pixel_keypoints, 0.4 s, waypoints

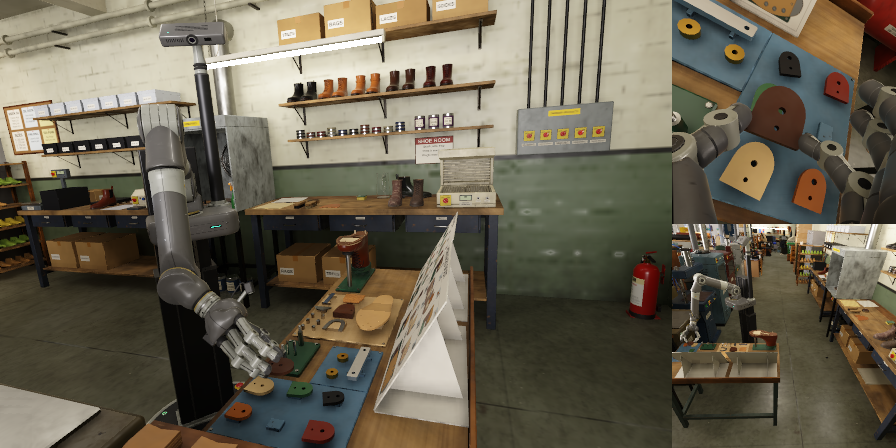R -147 300 858, 80 59 -12, -7 -10 -99, 97, tips 0 -43 176, 30 77 179, 0 77 179, -30 26 176. Base. Camera 1367, -7 -98 -21

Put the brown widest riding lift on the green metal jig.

R414606647451644635444654670t500509498i500500500m500500500r500488496 B500500500
